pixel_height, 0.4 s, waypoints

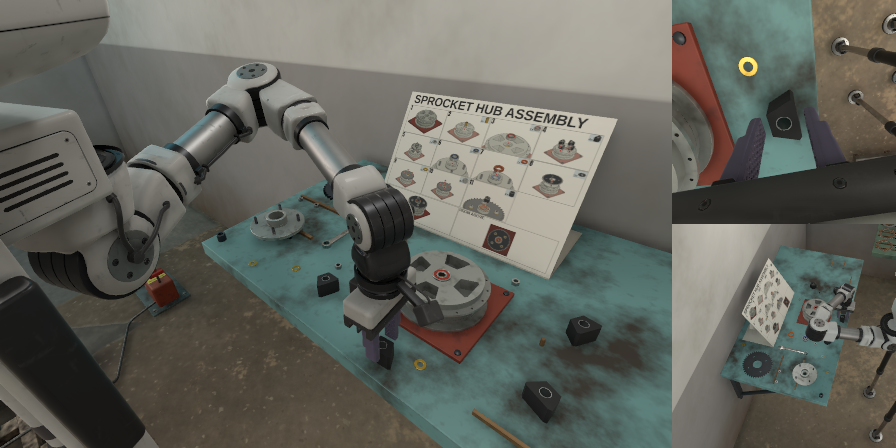R 31 462 367, 0 100 1, -65 1 -76, 40. Base. Camera 500, -5 55 83, 100 9 0

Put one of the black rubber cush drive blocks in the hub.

R381340039500500500486
